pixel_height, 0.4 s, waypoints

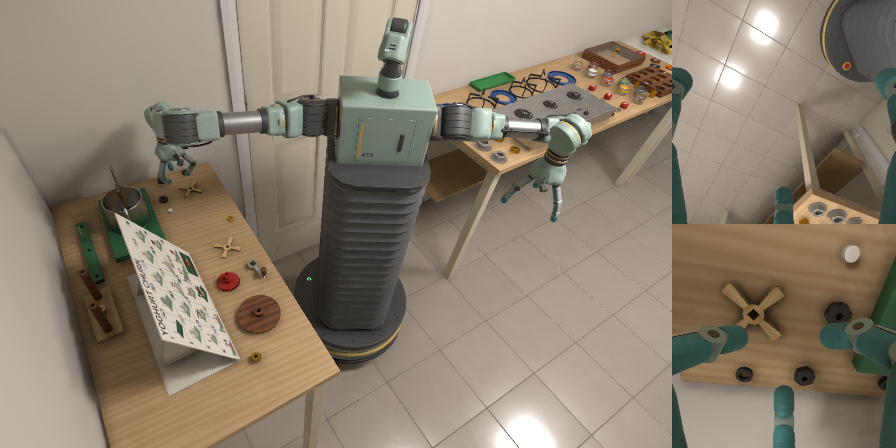R -492 1019 1140, 0 100 0, -99 0 -14, 61, tips 0 -38 139, 34 19 140, -33 19 140. L 641 826 899, 0 100 -1, -100 0 -3, 142, tips 0 82 147, 71 -41 147, -71 -41 147. Base. Camera 1113, 5 73 68, 100 -7 0

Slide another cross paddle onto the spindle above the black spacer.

R186176056500508500499t500500500i500500500m500500500 L531199287501500500500 B500499500
